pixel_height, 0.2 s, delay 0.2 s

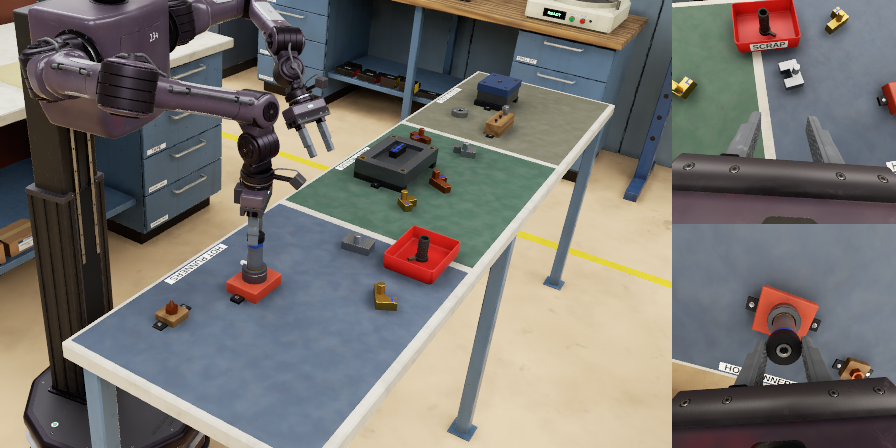R -104 826 1368, 0 100 0, -11 0 -99, 37. L 26 762 1691, 45 79 -42, -69 1 -72, 50. Base. Camera 964, 4 50 87, 100 -8 0

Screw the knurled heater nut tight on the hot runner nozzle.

R255234137499602500464 L320148202 B500500500
